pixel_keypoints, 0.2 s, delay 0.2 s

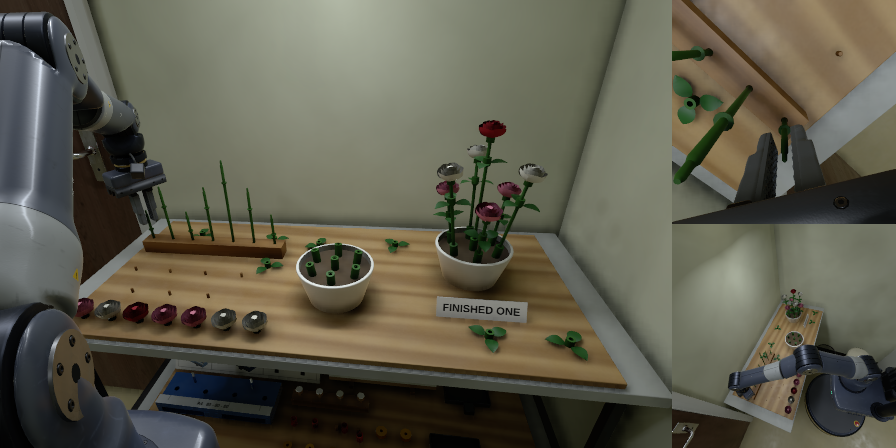R -436 -16 856, 4 88 48, -60 40 -69, 15. Base. Camera 477, -4 -88 -48

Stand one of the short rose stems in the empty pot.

R297415499316486494308490506 B500500500
